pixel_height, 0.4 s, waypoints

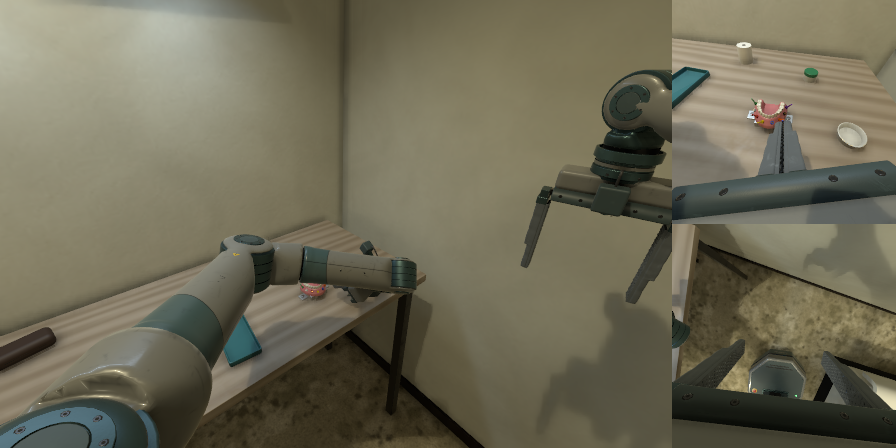R 385 295 400, 0 100 0, 76 0 -65, 128. L 3 562 724, -55 55 62, 64 -20 74, 2. Camera 625, 0 45 89, 100 0 0

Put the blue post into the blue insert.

R575273330500500500500 L332290049473520532502
